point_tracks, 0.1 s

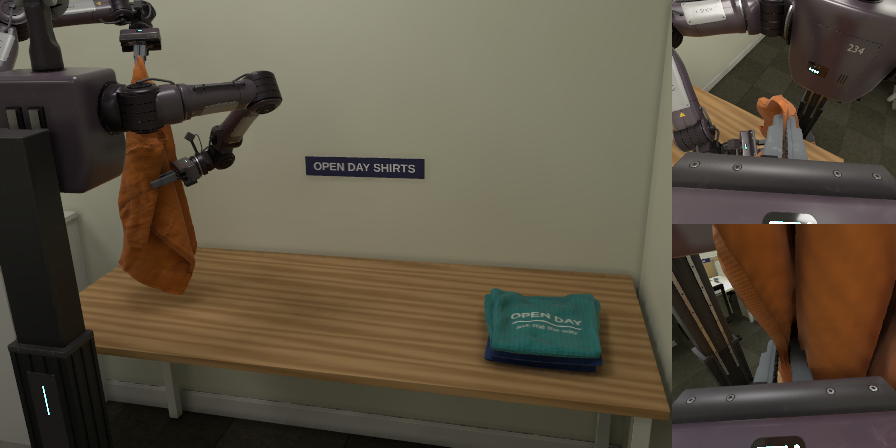R -521 -118 1964, -87 41 -27, -41 -29 87, 13. L -553 -454 1923, 13 82 -56, -99 8 -11, 3. Base. Camera 938, -5 -94 -33
0: (192.6, 166.0, 1.997)
1: (155.0, 183.5, 1.950)
2: (153.0, 180.8, 1.978)
10: (140.0, 33.4, 1.989)
11: (134.6, 62.1, 1.921)
12: (142.9, 61.6, 1.924)
base: (0.000, 0.000, 0.000)

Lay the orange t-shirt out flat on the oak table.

0: (192.5, 166.5, 1.998)
1: (154.8, 183.9, 1.953)
2: (153.0, 181.5, 1.977)
10: (140.0, 33.4, 1.989)
11: (134.6, 62.0, 1.921)
12: (142.9, 61.5, 1.924)
